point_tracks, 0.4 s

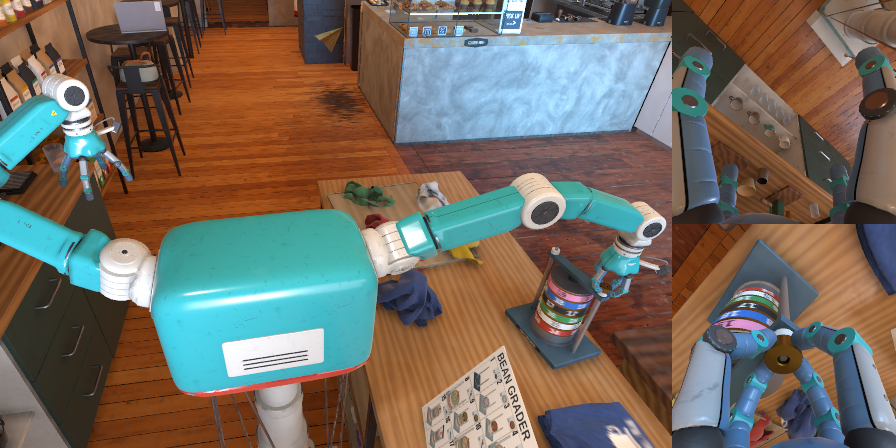R 693 164 1142, -3 80 59, -97 11 -21, 20, tips 0 -17 121, 17 0 121, 0 16 121, -17 0 121. L -574 -106 1064, -2 81 59, 98 -11 17, 126, tips 0 73 123, 73 0 123, 0 -73 123, -73 0 123. Base. Camera 1073, 2 -81 -59
0: (623.9, 251.2, 1.071)
1: (610.9, 285.8, 1.146)
2: (597.8, 288.0, 1.138)
3: (0.000, -0.017, 0.121)
4: (0.017, 0.000, 0.121)
5: (0.000, 0.016, 0.121)
6: (-0.017, 0.000, 0.121)
10: (79.3, 132.4, 0.994)
11: (127.8, 176.1, 1.077)
12: (62.4, 181.7, 1.052)
13: (0.000, 0.073, 0.123)
14: (0.073, 0.000, 0.123)
15: (0.000, -0.073, 0.123)
16: (-0.073, 0.000, 0.123)
base: (0.000, 0.000, 0.000)

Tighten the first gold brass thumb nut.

0: (624.2, 251.3, 1.071)
1: (610.2, 289.0, 1.137)
2: (599.6, 284.8, 1.148)
3: (0.000, 0.010, 0.101)
4: (-0.019, 0.000, 0.090)
5: (0.000, -0.021, 0.090)
6: (0.021, 0.000, 0.089)
10: (79.7, 132.3, 0.994)
11: (128.1, 176.0, 1.077)
12: (62.8, 181.5, 1.052)
